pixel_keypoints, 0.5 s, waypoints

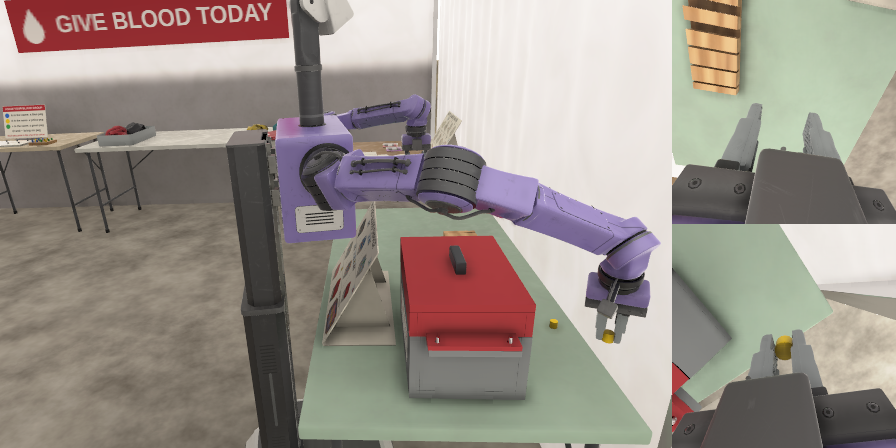R 524 208 874, 17 84 51, 87 12 -48, 19. L 279 -190 1590, 5 93 36, -100 2 9, 45. Base. Camera 724, -5 -93 -36

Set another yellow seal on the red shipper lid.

R693536477677612473688612492 L579367500569418500588417500 B500500500
